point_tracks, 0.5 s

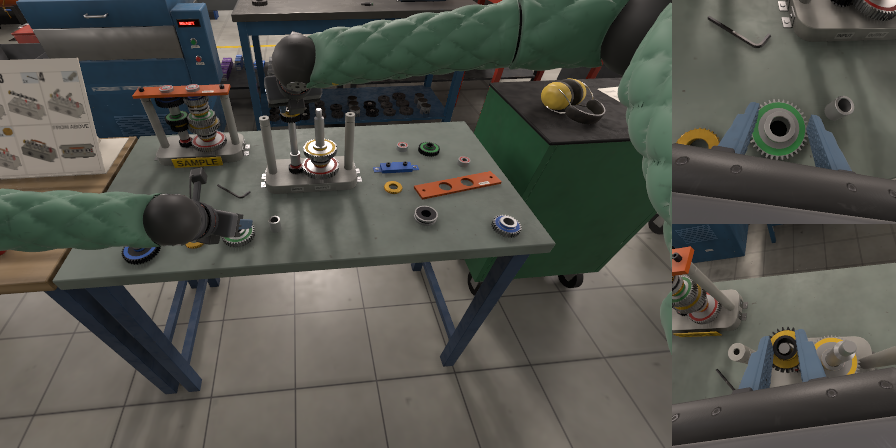R -108 -279 768, -19 0 98, 96 -19 19, 26. L -231 -6 738, 18 0 98, 97 18 -18, 55. Base. Head -6 45. Camera 575, 0 -69 -72
0: (293.0, 84.0, 0.650)
1: (279.9, 106.6, 0.764)
2: (299.2, 104.3, 0.773)
10: (203.0, 219.7, 0.620)
11: (248.8, 223.4, 0.732)
12: (218.6, 217.4, 0.745)
base: (0.000, 0.000, 0.000)
head: (-0.097, 0.793)

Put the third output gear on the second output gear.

0: (296.4, 120.9, 0.707)
1: (288.8, 136.1, 0.823)
2: (296.6, 135.0, 0.827)
10: (205.6, 226.1, 0.632)
11: (242.2, 227.2, 0.747)
12: (227.9, 224.3, 0.754)
